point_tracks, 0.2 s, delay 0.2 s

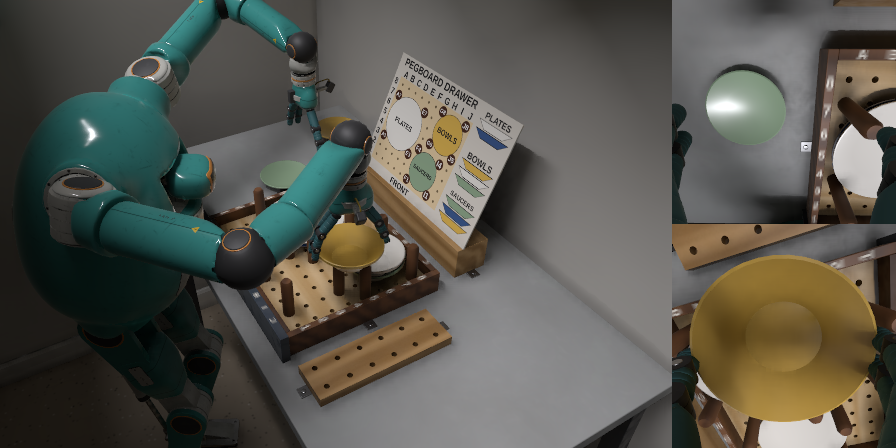R 27 39 1224, 0 79 61, -96 18 -23, 126, tips 0 -76 145, 12 73 146, -12 73 145. L -76 -231 1594, 2 78 63, 45 56 -70, 126, tips 0 83 141, 12 -82 142, -12 -82 142. Base. Camera 974, -2 -78 -62
0: (349.2, 193.3, 1.150)
1: (383.1, 236.1, 1.241)
2: (312.8, 249.9, 1.207)
3: (0.000, -0.076, 0.145)
4: (0.012, 0.073, 0.146)
5: (-0.012, 0.073, 0.145)
10: (303.4, 91.0, 1.518)
11: (317.8, 146.8, 1.542)
12: (294.3, 121.0, 1.645)
13: (0.000, 0.083, 0.141)
14: (0.012, -0.082, 0.142)
15: (-0.012, -0.082, 0.142)
base: (0.000, 0.000, 0.000)

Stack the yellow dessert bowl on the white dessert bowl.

0: (358.5, 183.5, 1.174)
1: (388.8, 226.6, 1.264)
2: (324.6, 239.0, 1.232)
3: (0.000, -0.068, 0.148)
4: (0.012, 0.064, 0.148)
5: (-0.012, 0.068, 0.147)
10: (303.4, 91.0, 1.518)
11: (317.8, 146.9, 1.542)
12: (294.3, 121.1, 1.645)
